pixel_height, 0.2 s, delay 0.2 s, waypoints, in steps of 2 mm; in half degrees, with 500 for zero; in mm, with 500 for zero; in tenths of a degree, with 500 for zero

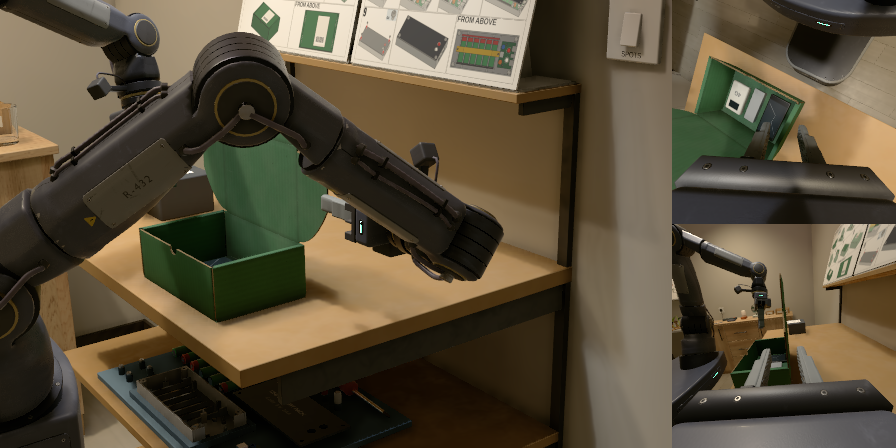R 1 343 1186, -60 0 80, 80 4 60, 36. L -281 366 1391, 17 93 -32, -80 32 51, 39. Base. Camera 1287, -1 30 95, 100 3 0

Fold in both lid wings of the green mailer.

R343200472500500499501 L156178461471484506500 B500500500
